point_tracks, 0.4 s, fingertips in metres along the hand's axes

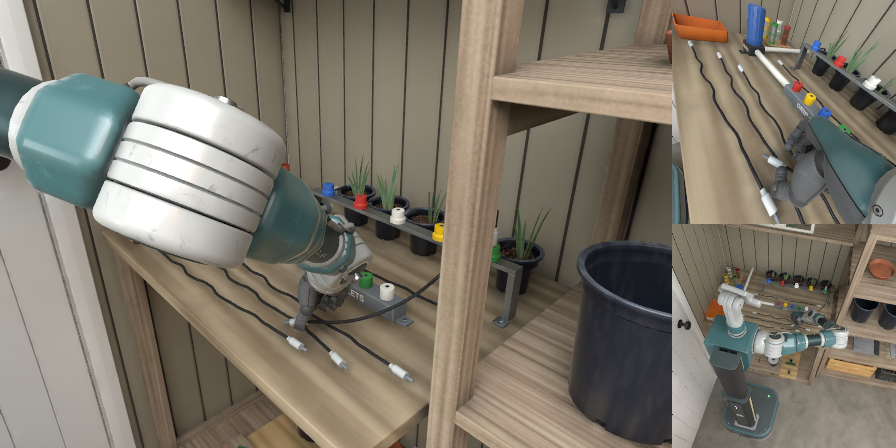R -54 151 795, -30 85 44, 17 -41 90, 14, tips 17 26 106, 17 68 108, 6 43 74, -10 40 66, -22 39 60. Base. Camera 480, -2 -91 -41
0: (323.2, 255.9, 0.742)
1: (299.1, 322.4, 0.779)
2: (304.0, 310.2, 0.810)
3 thumb: (0.017, 0.026, 0.106)
4 index: (0.017, 0.068, 0.108)
5 middle: (0.006, 0.043, 0.074)
6 ring: (-0.010, 0.040, 0.066)
7 little: (-0.022, 0.039, 0.060)
base: (0.000, 0.000, 0.000)

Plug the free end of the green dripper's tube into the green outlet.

0: (324.7, 261.6, 0.748)
1: (297.3, 325.9, 0.786)
2: (302.2, 313.8, 0.817)
4 index: (0.017, 0.067, 0.108)
5 middle: (0.006, 0.044, 0.074)
7 little: (-0.021, 0.039, 0.060)
